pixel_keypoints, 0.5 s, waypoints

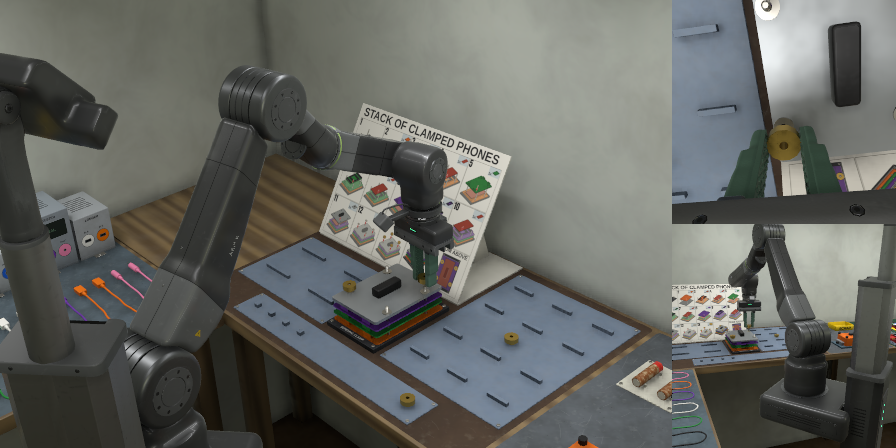R 164 96 1795, 7 88 47, -61 -34 72, 24. Camera 1038, -7 -88 -47

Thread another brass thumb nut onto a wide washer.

R585497502593587504581576500
